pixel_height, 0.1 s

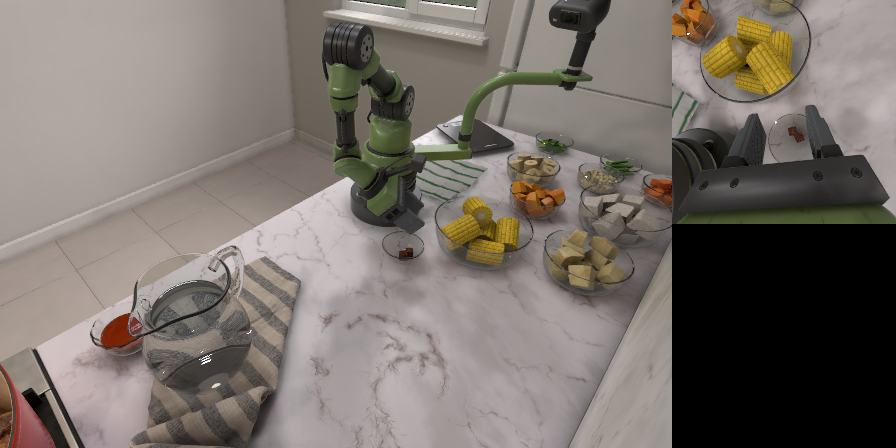R 151 482 651, 75 66 -7, -14 5 -99, 49. Camera 593, -1 61 79, 100 1 0

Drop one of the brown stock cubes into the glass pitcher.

R415225086495489495500
